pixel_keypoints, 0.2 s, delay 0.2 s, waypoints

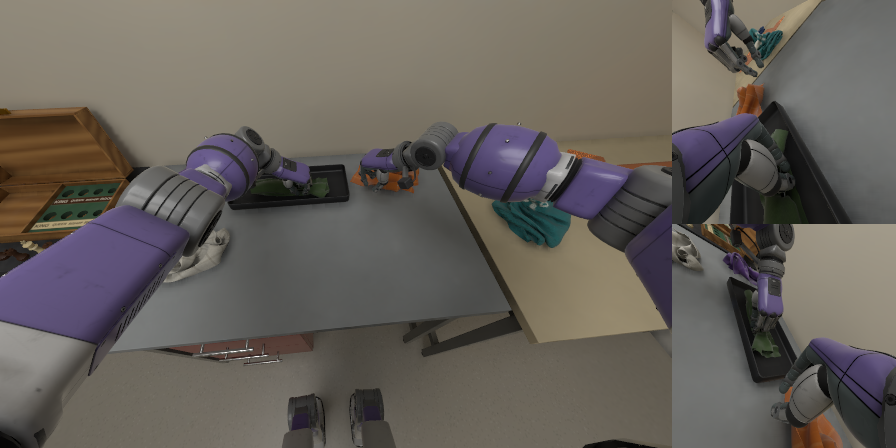R 97 -109 625, -1 46 89, -76 -58 29, 7, tips 15 31 124, 15 62 125, 6 44 75, -10 40 66. L -112 -101 708, -1 39 92, -100 7 -4, 0, tips 15 -37 125, 16 -59 127, 6 -43 74, -10 -40 66. Base. Head -5 55. Camera 1341, 0 -58 -82

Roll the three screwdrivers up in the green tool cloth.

R541394500536443503531438498t499500500i500500500m500500500r500500499 L457418504459453503468452504t500490500i501511498m500500500r500501500 B500501500
